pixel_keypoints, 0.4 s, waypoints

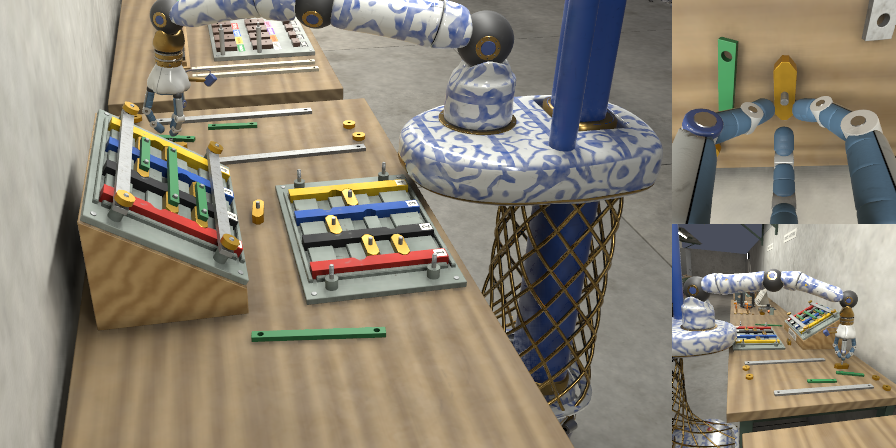R -372 -216 1804, -9 86 50, -38 44 -82, 19, tips 0 -18 147, 15 8 147, -15 9 146. Base. Camera 784, 0 -86 -51

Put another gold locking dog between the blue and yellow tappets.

R334293506337366502332372509t500505498i494497497m506497497
